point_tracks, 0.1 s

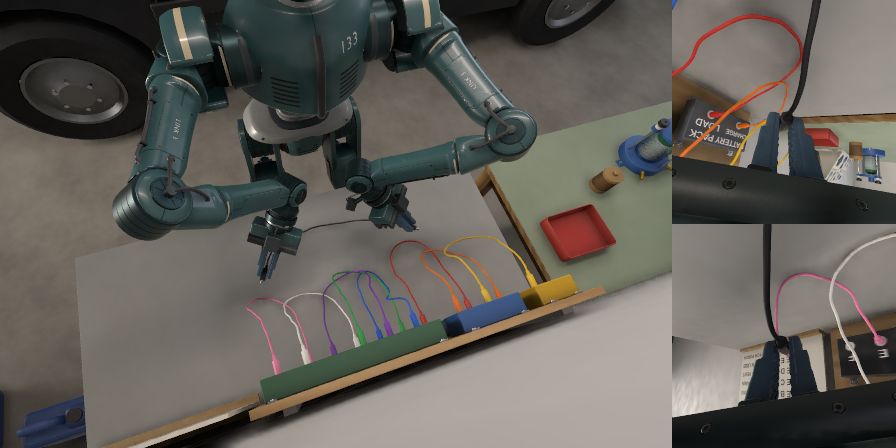R -165 110 853, -32 87 37, 95 30 11, 11. L 183 1 920, 63 50 59, 35 -86 36, 11. Base. Camera 1760, 5 -39 -92
0: (277.4, 225.3, 0.809)
1: (257.3, 268.4, 0.851)
2: (270.5, 272.2, 0.855)
10: (381.4, 197.2, 0.850)
11: (409.8, 217.9, 0.926)
12: (406.3, 228.6, 0.915)
base: (0.000, 0.000, 0.000)

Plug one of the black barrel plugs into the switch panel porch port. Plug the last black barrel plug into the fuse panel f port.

0: (272.2, 229.0, 0.790)
1: (258.6, 276.0, 0.831)
2: (267.7, 277.3, 0.835)
10: (376.3, 201.3, 0.830)
11: (404.3, 227.8, 0.900)
12: (400.9, 234.7, 0.893)
